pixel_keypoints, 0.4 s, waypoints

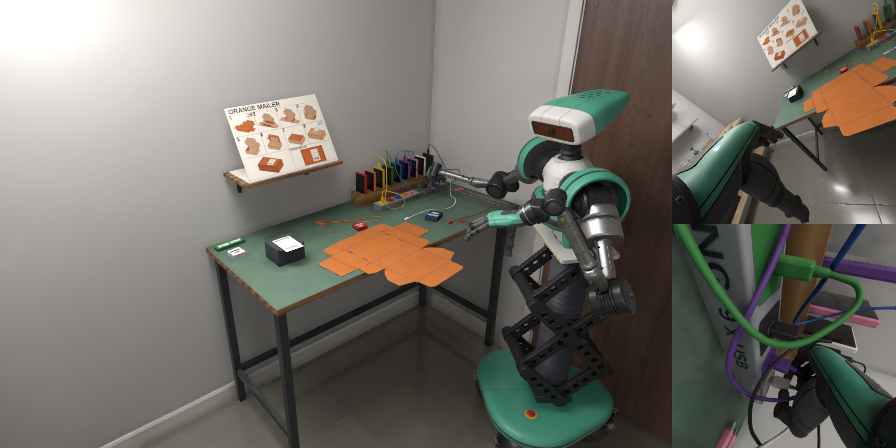R 556 -238 2513, 73 21 65, -58 -32 75, 3, tips 17 35 106, 18 60 107, 6 46 63, -10 43 56, -22 41 51. L 435 55 1356, -19 82 54, 84 42 -35, 96, tips 15 12 123, 21 -106 124, 4 -106 125, -13 -107 122, -28 -104 102. Base. Camera 1763, -4 -91 -42

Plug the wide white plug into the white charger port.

R590425501605434503603433499t503519489i504482489m500500500r500499500l500500500 L668474501 B500500500
